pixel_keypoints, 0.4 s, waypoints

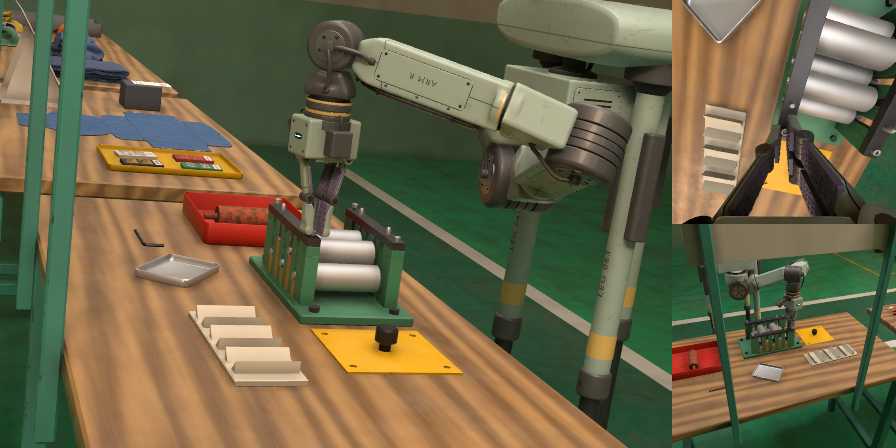R -32 -3 1566, -13 97 22, 84 -1 54, 5. Base. Camera 474, 13 -97 -22

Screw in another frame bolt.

R488370501468493509486499493 B500500500
